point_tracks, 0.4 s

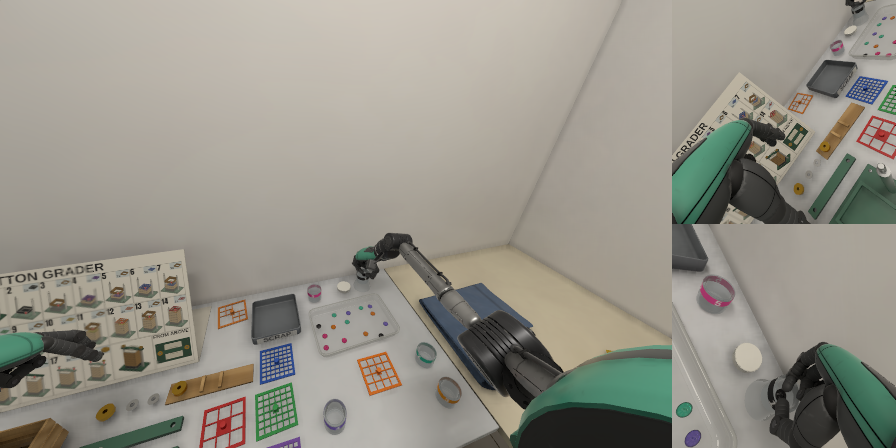R 103 182 799, 7 82 56, -73 -34 59, 2, tips 17 34 106, 18 58 108, 7 44 67, -10 41 60, -21 40 54. L -403 239 311, -2 87 49, -11 49 -87, 96, tips 15 12 123, 24 -105 124, 6 -106 125, -10 -40 66, -22 -39 60. Base. Camera 617, 2 -87 -48
0: (363.9, 248.4, 0.732)
1: (366.3, 275.5, 0.793)
2: (361.3, 272.5, 0.806)
3: (0.017, 0.034, 0.106)
4: (0.018, 0.058, 0.108)
5: (0.007, 0.044, 0.067)
6: (-0.010, 0.041, 0.060)
7: (-0.021, 0.040, 0.054)
10: (-20.3, 342.0, 0.252)
11: (-16.7, 452.2, 0.261)
12: (89.2, 353.5, 0.361)
13: (0.015, 0.012, 0.123)
14: (0.024, -0.105, 0.124)
15: (0.006, -0.106, 0.125)
16: (-0.010, -0.040, 0.066)
17: (-0.022, -0.039, 0.060)
base: (0.000, 0.000, 0.000)

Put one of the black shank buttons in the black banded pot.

0: (362.5, 244.3, 0.747)
1: (365.1, 270.9, 0.809)
2: (360.7, 268.3, 0.821)
3: (0.018, 0.037, 0.105)
4: (0.018, 0.055, 0.106)
5: (0.006, 0.043, 0.068)
10: (-20.8, 342.4, 0.252)
11: (-17.1, 452.7, 0.260)
12: (89.0, 353.7, 0.361)
14: (0.023, -0.106, 0.124)
17: (-0.021, -0.039, 0.060)
